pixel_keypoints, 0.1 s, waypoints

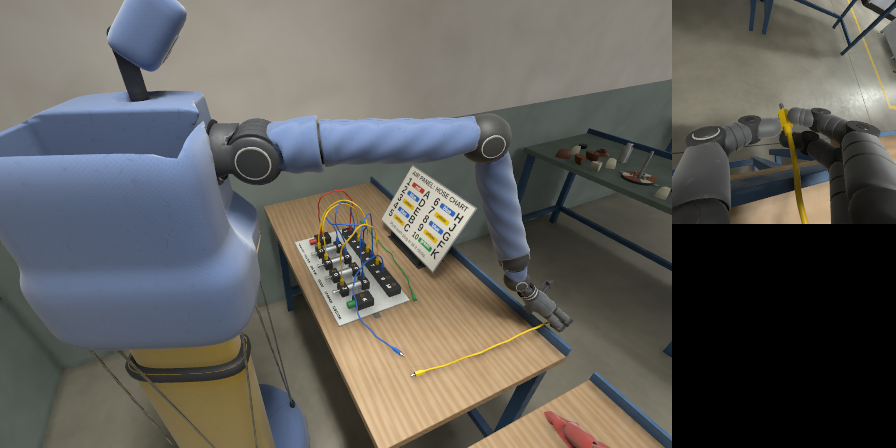R 773 345 1177, 71 62 34, 22 26 -94, 1, tips 0 -14 159, 15 13 163, -15 5 159. Base. Camera 1847, -2 -82 -57

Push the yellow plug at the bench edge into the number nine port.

R705600474721628471724630479t500502499i500494497m500501501 B500500500
